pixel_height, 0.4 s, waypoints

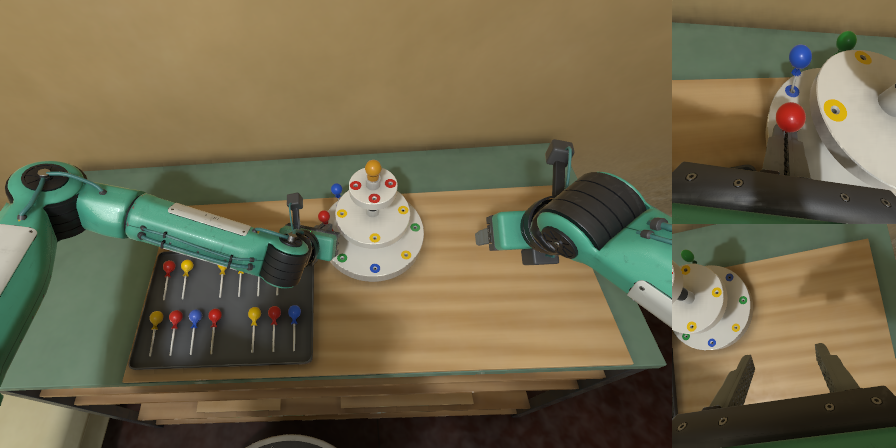R 232 521 308, -1 90 44, 100 0 2, 70. L -70 701 452, 27 65 71, 95 -7 -30, 2. Base. Camera 763, -6 83 55, 100 7 0

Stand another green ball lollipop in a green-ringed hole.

R506236242 L324228062500500500512 B500500500
